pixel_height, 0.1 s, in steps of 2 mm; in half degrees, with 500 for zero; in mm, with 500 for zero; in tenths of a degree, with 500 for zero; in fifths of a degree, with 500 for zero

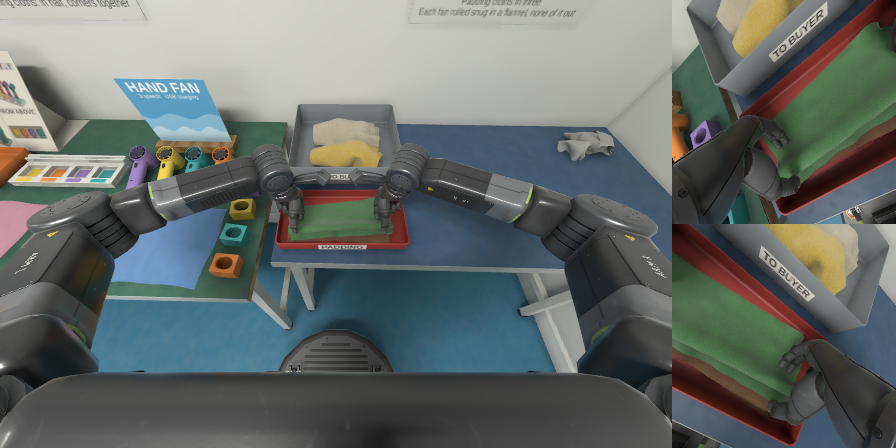R 129 556 365, 0 91 -40, 0 40 91, 50, tips 15 14 124, 24 79 125, 6 79 125, -10 40 66, -21 39 59. L -110 556 362, 1 91 -41, -1 -41 -91, 50, tips 15 -14 124, 23 -79 125, 6 -80 125, -10 -40 66, -22 -39 59. Base. Head 0 55. Camera 1373, 0 84 54, 100 0 0

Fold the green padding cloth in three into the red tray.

R381219413500500500489t500506500i500495500m500495500r500500500l500500500 L295220413500500500490t500495500i500505500m500505500r500500500l500500500 B500500500 E500499
